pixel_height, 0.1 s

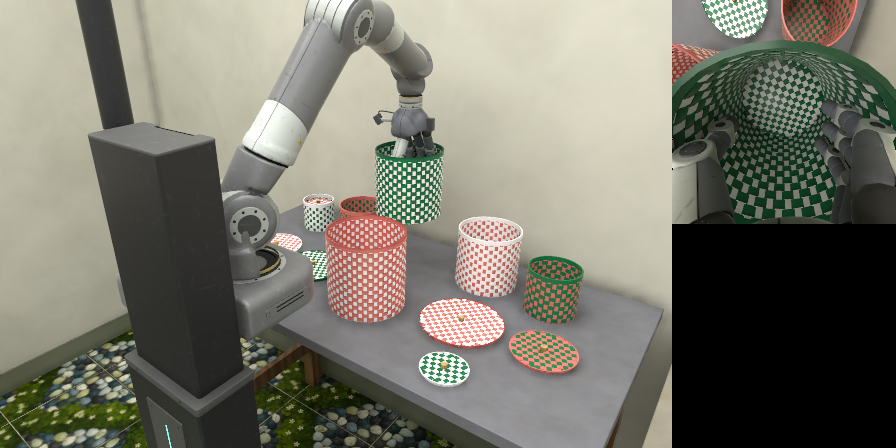R 183 434 1304, 1 100 0, 55 -1 83, 116, tips 0 -75 178, 30 59 182, 0 64 178, -30 59 181. Base. Camera 718, -1 41 91, 100 3 0

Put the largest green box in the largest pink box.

R403160324499500501515t500485494i500513497m500501500r500511498 B500500500
